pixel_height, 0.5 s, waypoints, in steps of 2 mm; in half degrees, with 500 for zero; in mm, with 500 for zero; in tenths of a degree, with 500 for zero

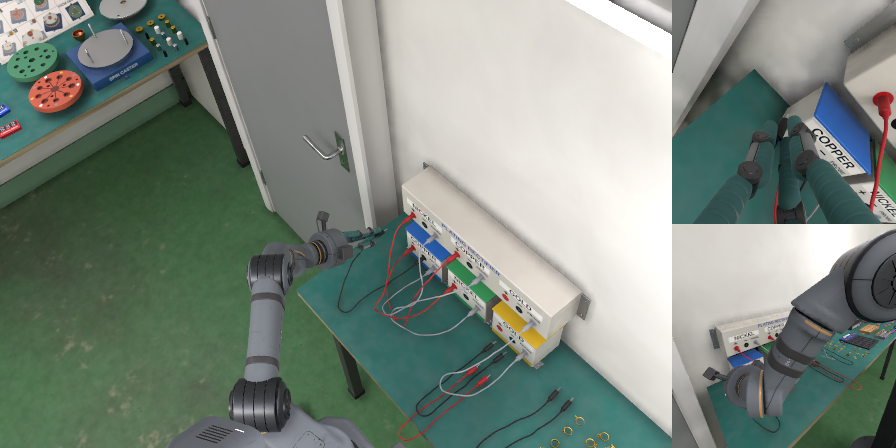R -114 1639 1151, 70 47 54, 38 -88 28, 15. Base. Camera 2564, -11 80 59, 99 14 0

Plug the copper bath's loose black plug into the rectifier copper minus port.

R380240511500501499485
